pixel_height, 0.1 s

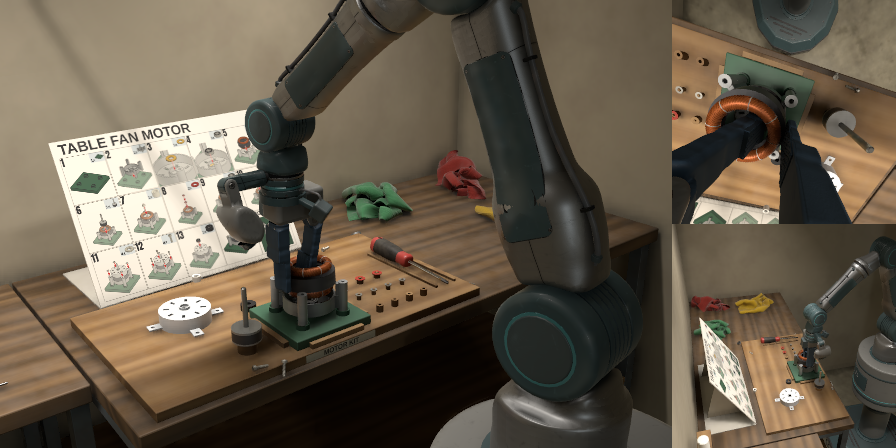R -88 482 1050, -1 100 2, -80 0 -60, 23. Base. Camera 579, -1 35 94, 100 2 0

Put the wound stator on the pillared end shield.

R285283093501501499489 B500500500
